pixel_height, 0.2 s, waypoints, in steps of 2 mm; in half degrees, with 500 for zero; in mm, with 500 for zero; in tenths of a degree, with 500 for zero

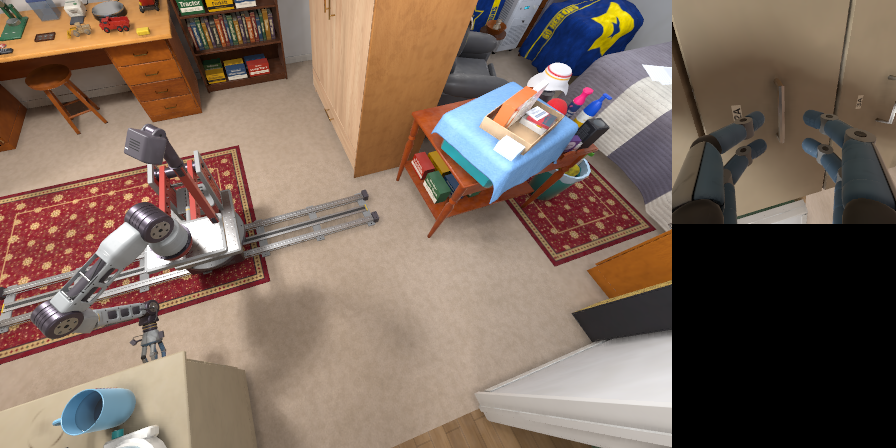R -791 1452 76, 31 26 -92, -10 97 24, 42, tips 18 -29 147, 18 29 147, -18 29 147, -18 -29 147. Base. Camera 1905, 2 87 49, 100 -2 0

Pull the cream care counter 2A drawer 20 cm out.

R154366227500500500491t500505500i500495500m500495500r500505500
